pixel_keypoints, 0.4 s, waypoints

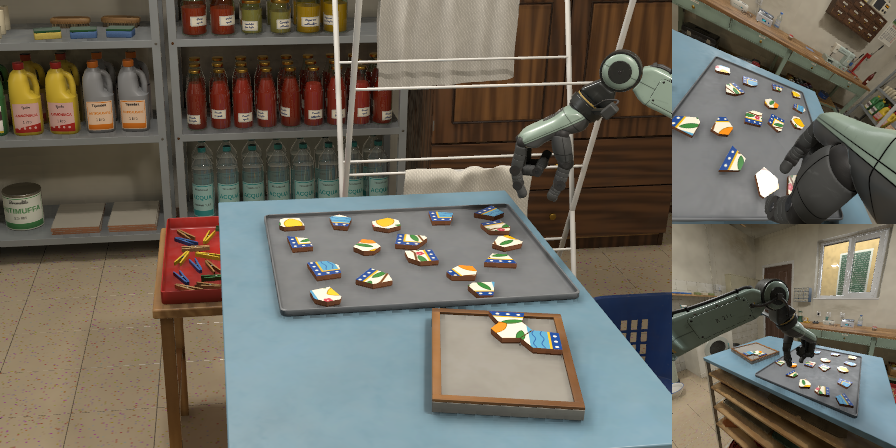R 376 -63 1765, -3 95 30, -96 -12 26, 20, tips 20 29 149, 20 83 150, 8 53 89, -14 49 79. Base. Camera 758, 1 -92 -39

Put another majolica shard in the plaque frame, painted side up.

R705354499712450499687447500t500499500i500500500m500500500r500500500 B537501521
